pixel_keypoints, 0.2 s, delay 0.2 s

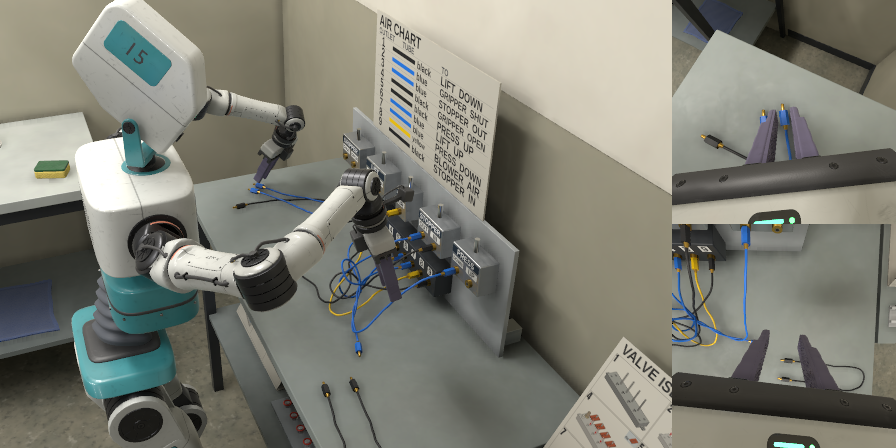R 112 130 1569, 26 78 57, 26 51 -82, 45. L -233 -150 2374, -43 60 68, 52 -44 73, 21. Base. Camera 2010, 1 -85 -52

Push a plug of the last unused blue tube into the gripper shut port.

R540525500 L439399505429432505421441505
